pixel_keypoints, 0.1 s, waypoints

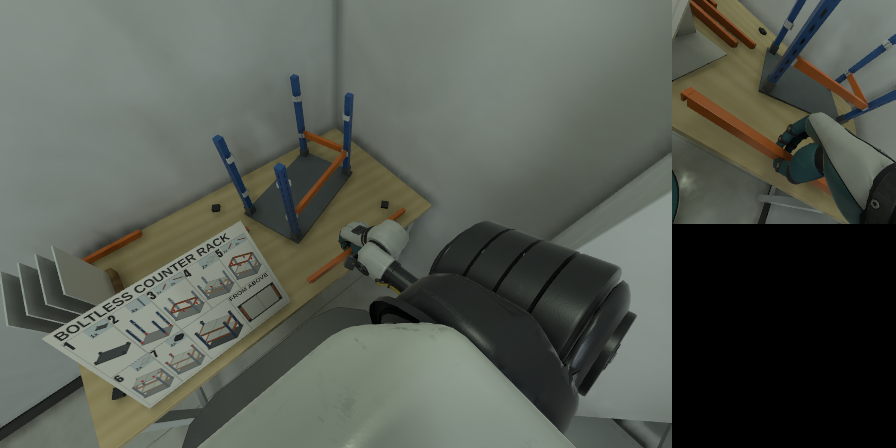R 46 80 825, 1 54 84, -63 -65 42, 9, tips 15 36 124, 24 59 125, 6 59 125, -10 41 58, -21 38 54. Base. Head -38 57. Camera 809, 0 -54 -84

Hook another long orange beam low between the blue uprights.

R512492462510525475506518469t502519493i498490497m500490495r500500499l500501500 B500500500 E500499
